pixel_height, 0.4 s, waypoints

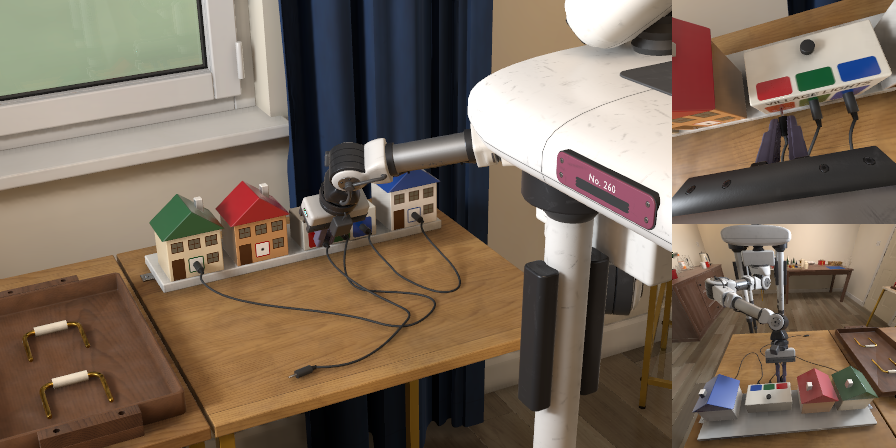R -56 827 1714, -23 83 52, 91 0 41, 11. Base. Camera 878, -2 42 91, 100 4 0

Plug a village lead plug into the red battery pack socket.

R321235051500500500489
